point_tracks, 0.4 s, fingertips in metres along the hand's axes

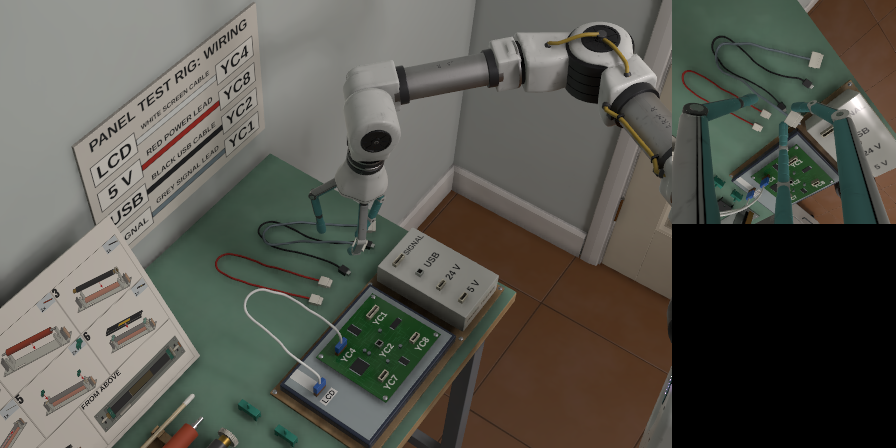R 25 25 1724, -10 60 79, 93 33 -13, 48, tips 0 -51 199, 18 9 202, -18 9 202. Base. Camera 1437, 0 -63 -78
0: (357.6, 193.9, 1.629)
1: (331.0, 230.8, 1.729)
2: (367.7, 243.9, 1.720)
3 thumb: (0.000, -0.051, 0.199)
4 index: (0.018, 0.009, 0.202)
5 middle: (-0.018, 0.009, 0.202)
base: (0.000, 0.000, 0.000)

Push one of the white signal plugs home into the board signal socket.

0: (362.5, 218.4, 1.570)
1: (345.0, 256.1, 1.672)
2: (372.2, 270.3, 1.656)
3 thumb: (0.000, -0.052, 0.200)
4 index: (0.011, 0.008, 0.201)
5 middle: (-0.011, 0.008, 0.201)
